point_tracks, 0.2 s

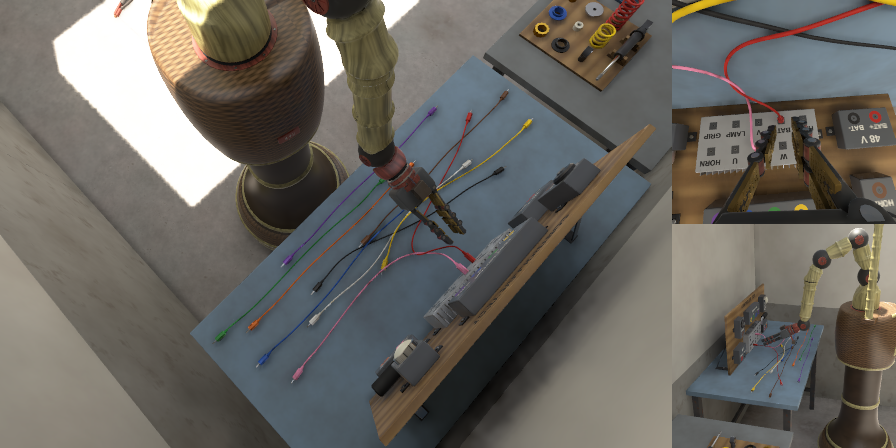R 278 20 964, 68 68 28, 67 -73 13, 24. Base. Camera 1046, -4 -27 -96
0: (418.9, 196.7, 0.931)
1: (443.6, 237.8, 0.961)
2: (455.2, 224.5, 0.967)
base: (0.000, 0.000, 0.000)

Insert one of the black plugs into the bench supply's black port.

0: (408.9, 187.3, 0.916)
1: (439.7, 223.9, 0.951)
2: (449.1, 208.5, 0.957)
